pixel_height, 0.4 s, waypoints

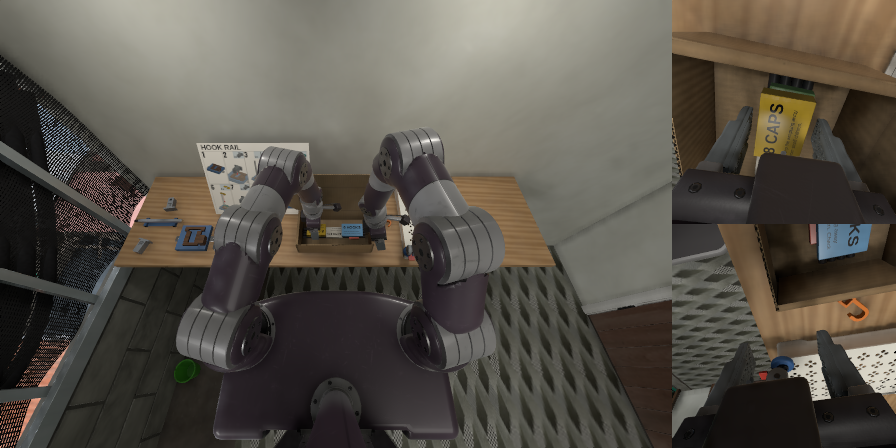R 158 775 388, 25 97 -1, 0 1 100, 67. L -82 859 469, 0 100 -1, -1 1 100, 64. Base. Head 0 60. Camera 903, 0 87 50, 100 0 0

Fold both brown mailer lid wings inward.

R385213187500500526469 L312220115502516500468 B500501500
